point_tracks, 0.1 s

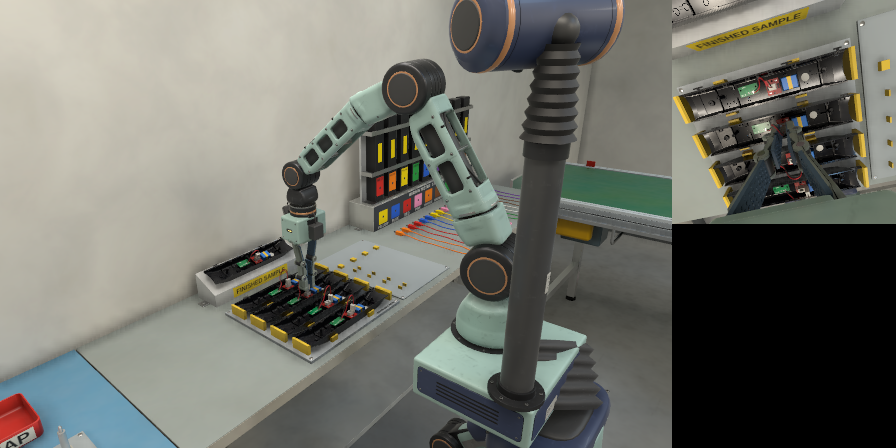R -74 143 1234, 2 93 37, 67 -29 69, 10. Base. Camera 1448, -3 -93 -37
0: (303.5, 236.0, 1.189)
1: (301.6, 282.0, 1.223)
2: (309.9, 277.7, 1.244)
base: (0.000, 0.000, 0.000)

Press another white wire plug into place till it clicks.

0: (303.7, 237.7, 1.190)
1: (303.1, 282.8, 1.228)
2: (308.7, 279.8, 1.242)
